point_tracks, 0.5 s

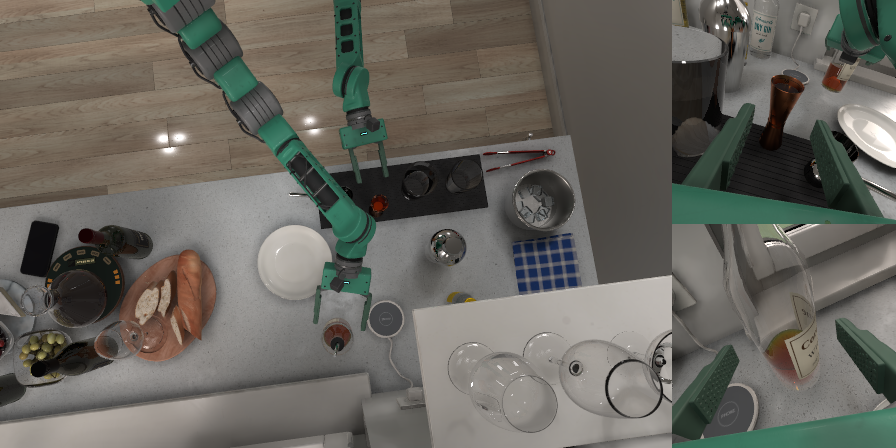R 10 234 1224, -13 95 30, -99 -14 2, 104. L 93 -114 1275, 23 96 13, -97 23 -2, 58. Base. Camera 2282, 0 -12 -99
0: (345.8, 274.5, 1.188)
1: (364.4, 323.8, 1.223)
2: (313.5, 316.3, 1.225)
10: (361.2, 130.5, 1.259)
11: (356.8, 181.2, 1.274)
12: (386.8, 174.0, 1.275)
base: (0.000, 0.000, 0.000)

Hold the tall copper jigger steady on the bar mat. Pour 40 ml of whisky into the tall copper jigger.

0: (349.4, 255.0, 1.173)
1: (367.7, 305.6, 1.207)
2: (316.3, 297.6, 1.210)
10: (361.1, 130.4, 1.259)
11: (356.7, 181.2, 1.274)
12: (386.7, 174.0, 1.275)
